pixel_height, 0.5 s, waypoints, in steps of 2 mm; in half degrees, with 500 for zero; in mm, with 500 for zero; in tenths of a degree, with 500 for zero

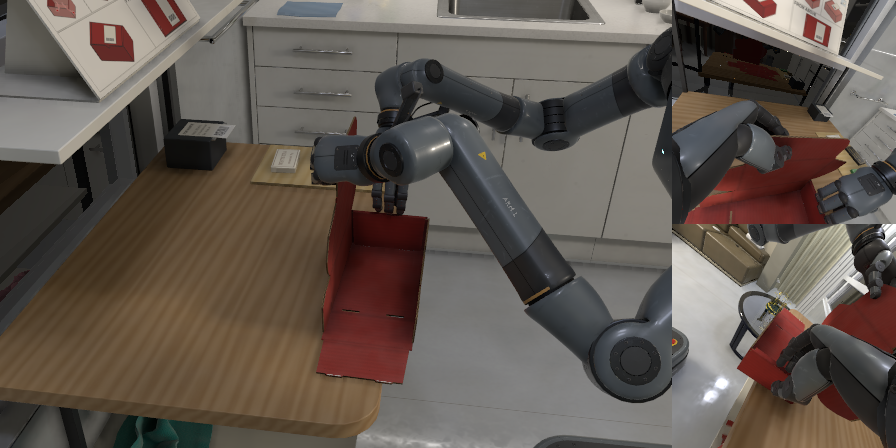R 116 619 1123, -2 99 -11, -16 -11 -98, 23, tips 17 27 124, 25 65 124, 6 67 124, -14 67 121. L 17 460 969, 12 57 82, 99 -3 -12, 0, tips 18 -44 121, 24 -58 124, 6 -59 124, -14 -61 121. Base. Camera 1487, 0 51 86, 100 -1 0

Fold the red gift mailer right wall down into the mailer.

R396197443504502499511t500496500i501506501m500504501r500503500 L343163511499500498500t500501500i500499500m500499501r500499500 B500500500
